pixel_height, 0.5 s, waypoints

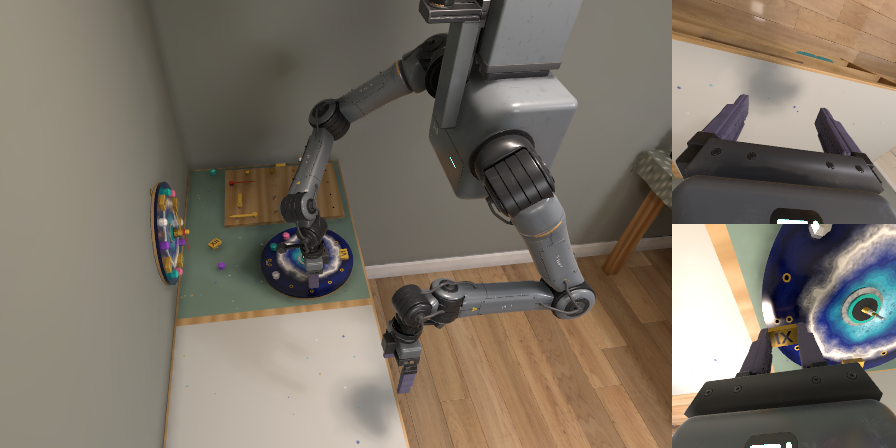R -39 1166 922, 0 100 0, -15 0 99, 37. L 170 1062 570, -6 98 -19, 22 -18 -96, 94. Base. Camera 1233, 2 71 70, 100 -3 0

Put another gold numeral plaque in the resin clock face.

R311279059500501500490 L395369171 B500500500
